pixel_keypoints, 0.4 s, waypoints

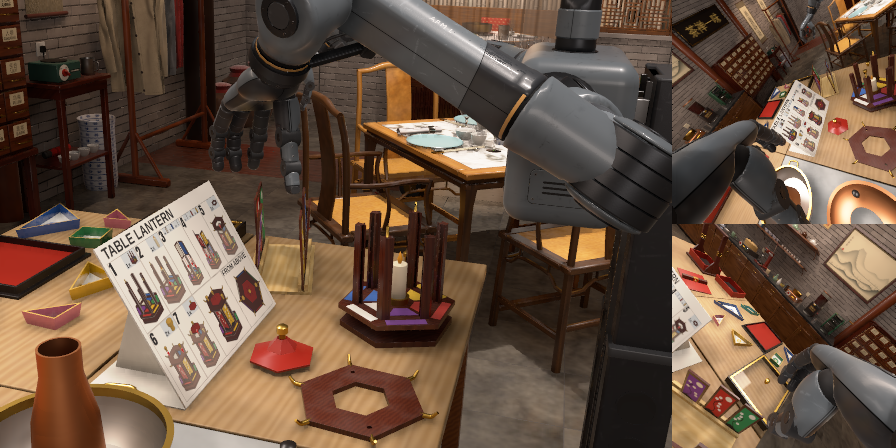R -108 -282 1751, -13 92 37, -99 -12 -6, 40, tips 17 18 123, 26 75 125, 6 75 124, -13 40 67. L -81 -63 884, -3 95 33, 55 29 -79, 96, tips 17 13 122, 29 -105 124, 6 -107 124, -18 -107 121. Base. Camera 712, 3 -94 -33

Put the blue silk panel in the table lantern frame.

R463241502475319499449319500t500500500i500500501m500499500r500500500 L430265500t500500500i500499500m500501501r500500500 B500500500
